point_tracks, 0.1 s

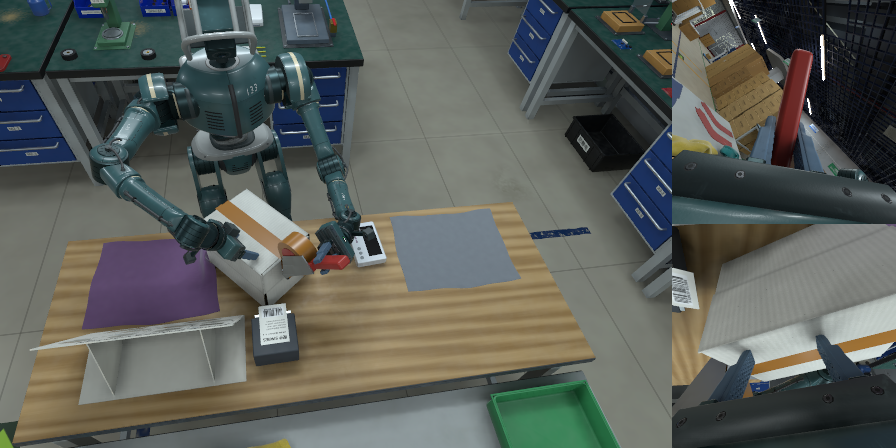R -250 59 1153, 37 20 91, -69 -59 41, 79. L -34 98 1025, -34 48 -81, -50 -82 -28, 22. Base. Camera 1167, 5 -61 -79
0: (215.6, 237.3, 1.044)
1: (254.2, 256.2, 1.132)
2: (232.3, 233.8, 1.173)
10: (337.7, 238.4, 1.122)
11: (316.7, 256.8, 1.019)
12: (325.5, 270.5, 1.031)
base: (0.000, 0.000, 0.000)

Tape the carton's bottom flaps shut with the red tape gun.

0: (216.8, 239.3, 1.049)
1: (254.8, 258.1, 1.139)
2: (232.8, 235.3, 1.179)
10: (339.2, 240.1, 1.118)
11: (321.2, 263.1, 1.019)
12: (325.2, 269.7, 1.025)
